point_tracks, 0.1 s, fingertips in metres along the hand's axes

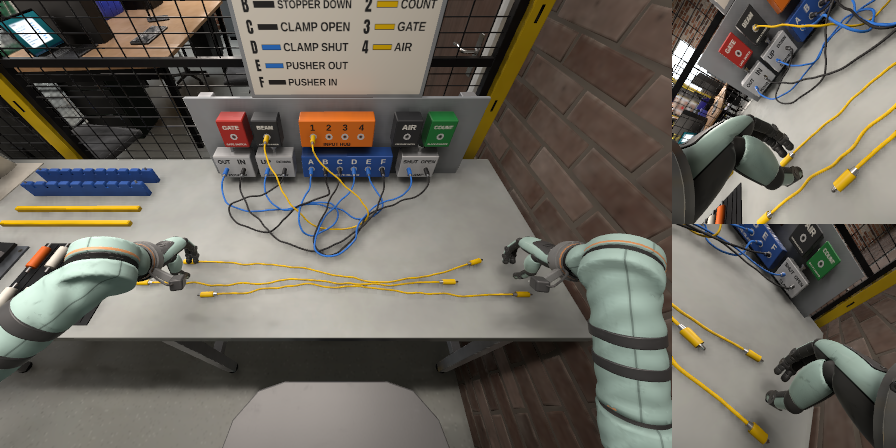R 383 93 538, 5 62 78, 1 -78 62, 22, tips 12 22 104, 20 57 105, 5 57 105. L -318 93 539, -5 62 78, 4 78 -62, 22, tips 12 -22 104, 20 -57 105, 6 -57 105. Base. Head 0 45. Camera 552, 0 -62 -78
0: (546.8, 233.3, 0.444)
1: (517.1, 275.1, 0.525)
2: (508.7, 257.8, 0.551)
3 thumb: (0.012, 0.022, 0.104)
4 index: (0.020, 0.057, 0.105)
5 middle: (0.005, 0.057, 0.105)
10: (160.3, 233.3, 0.446)
11: (184.5, 275.0, 0.526)
12: (190.9, 257.5, 0.553)
13 thumb: (0.012, -0.022, 0.104)
14 index: (0.020, -0.057, 0.105)
15 middle: (0.006, -0.057, 0.105)
base: (0.000, 0.000, 0.000)
head: (-0.001, 0.785)

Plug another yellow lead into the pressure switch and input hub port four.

0: (546.0, 232.9, 0.446)
1: (516.6, 274.7, 0.526)
2: (508.1, 257.4, 0.552)
10: (160.6, 232.9, 0.447)
11: (184.8, 274.6, 0.527)
12: (191.2, 257.2, 0.554)
15 middle: (0.005, -0.057, 0.105)
base: (-0.024, -0.027, 0.000)
